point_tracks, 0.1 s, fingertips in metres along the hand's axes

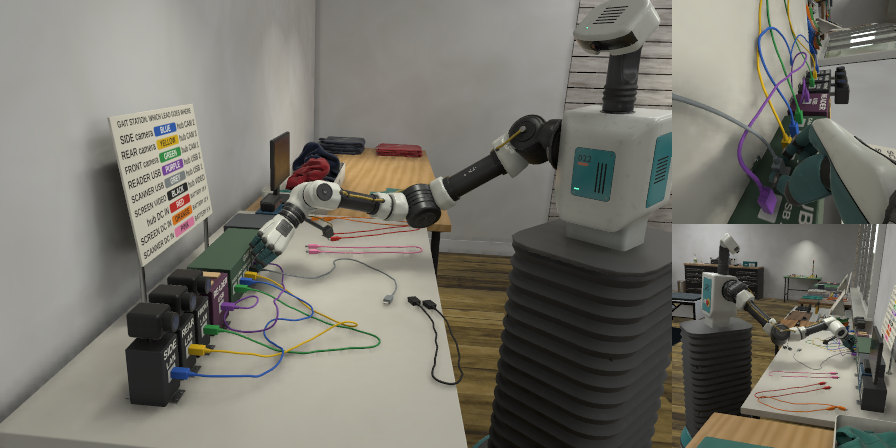R -199 107 1298, -68 70 22, -2 28 -96, 3, tips 18 35 124, 16 59 125, 7 45 62, -10 42 56, -22 42 51. Base. Camera 1325, 2 -96 -28
0: (286.6, 232.3, 1.272)
1: (255.5, 264.6, 1.309)
2: (254.0, 267.9, 1.287)
3 thumb: (0.018, 0.035, 0.124)
4 index: (0.016, 0.059, 0.125)
5 middle: (0.007, 0.045, 0.062)
6 ring: (-0.010, 0.042, 0.056)
7 little: (-0.022, 0.042, 0.051)
base: (0.000, 0.000, 0.000)

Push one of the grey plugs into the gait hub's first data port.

0: (284.3, 231.8, 1.275)
1: (252.9, 263.7, 1.312)
2: (251.5, 266.6, 1.292)
3 thumb: (0.020, 0.069, 0.105)
4 index: (0.023, 0.025, 0.106)
5 middle: (0.006, 0.045, 0.062)
7 little: (-0.021, 0.041, 0.051)
